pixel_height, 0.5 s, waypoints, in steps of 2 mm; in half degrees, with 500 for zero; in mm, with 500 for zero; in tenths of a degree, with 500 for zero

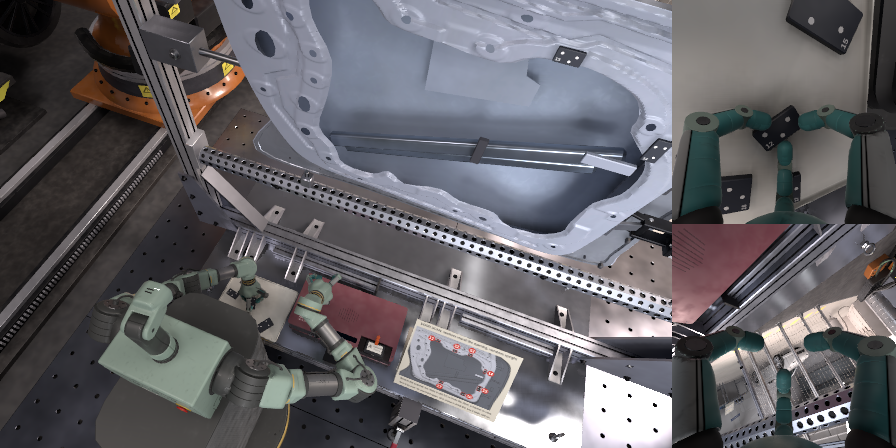R 29 1465 661, 28 64 71, -15 -70 69, 47, tips 0 -32 133, 28 16 133, -27 15 132. L -306 1808 697, 1 95 -32, -5 -32 -95, 33, tips 0 26 131, 22 -11 132, -21 -11 132. Base. Camera 2155, 3 85 53, 100 -4 0

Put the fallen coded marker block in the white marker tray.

R327280346500500500499t500501500i501500500m500500500 L251303174500500500514t500506501i505495500m494495501 B500500500
